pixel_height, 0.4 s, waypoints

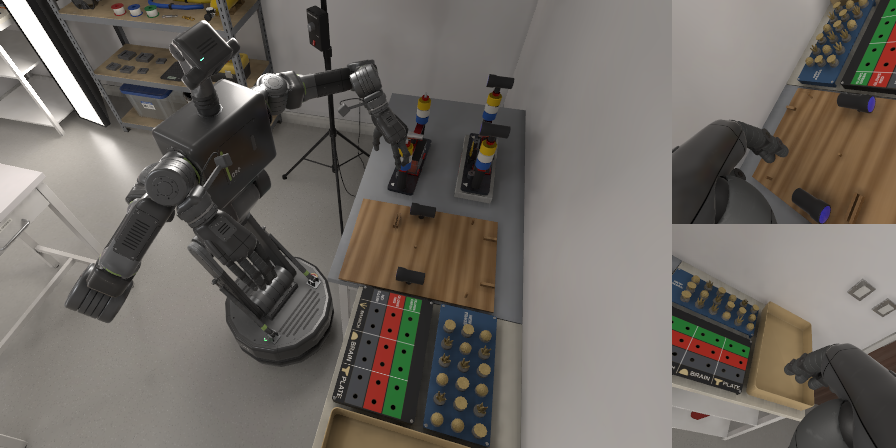R -209 677 432, 0 100 -1, 84 0 -54, 96, tips 15 -12 123, 21 106 124, 4 106 125, -13 107 122, -28 104 102. L 117 815 883, 4 100 4, -65 0 76, 85, tips 15 2 124, 23 -97 126, 6 -100 125, -10 -40 66, -21 -39 60. Base. Camera 1126, -4 79 61, 100 5 0

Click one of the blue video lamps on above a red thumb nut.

R247262449 L391182260504530495471t500485500i501511499m500515500r500500500l500500500 B500500500
